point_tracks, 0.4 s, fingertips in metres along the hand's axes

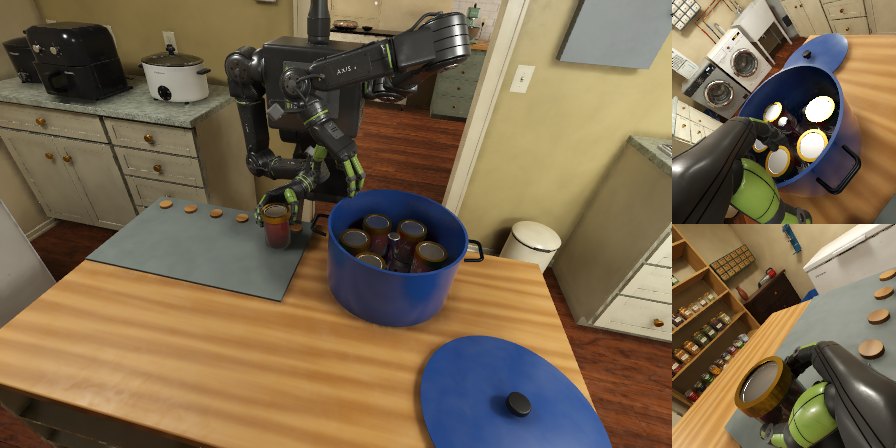R -154 -9 860, 4 82 -57, -100 0 -7, 61, tips 16 9 124, 23 86 125, 6 85 125, -10 43 56, -22 42 51. L -4 -90 747, -3 80 60, -85 -34 40, 82, tips 15 2 124, 24 -96 125, 6 -95 126, -10 -40 66, -22 -40 59. Base. Camera 596, 5 -80 -60
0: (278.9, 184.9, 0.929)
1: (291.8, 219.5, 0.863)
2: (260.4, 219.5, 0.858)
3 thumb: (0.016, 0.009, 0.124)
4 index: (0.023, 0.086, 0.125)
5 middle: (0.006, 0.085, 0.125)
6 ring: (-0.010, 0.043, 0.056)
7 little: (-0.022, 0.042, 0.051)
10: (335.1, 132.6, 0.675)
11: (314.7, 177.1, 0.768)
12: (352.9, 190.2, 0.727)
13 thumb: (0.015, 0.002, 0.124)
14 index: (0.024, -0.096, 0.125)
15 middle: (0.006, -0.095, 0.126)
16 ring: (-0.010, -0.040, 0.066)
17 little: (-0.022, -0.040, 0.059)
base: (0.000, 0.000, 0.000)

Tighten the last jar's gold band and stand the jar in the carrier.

0: (278.6, 185.3, 0.930)
1: (288.7, 219.9, 0.864)
2: (263.1, 219.9, 0.859)
3 thumb: (0.018, 0.037, 0.119)
4 index: (0.022, 0.075, 0.125)
5 middle: (0.005, 0.070, 0.122)
6 ring: (-0.011, 0.042, 0.056)
7 little: (-0.021, 0.041, 0.051)
10: (284.6, 139.0, 0.707)
11: (270.0, 181.2, 0.798)
12: (304.8, 193.9, 0.758)
17 little: (-0.021, -0.040, 0.059)
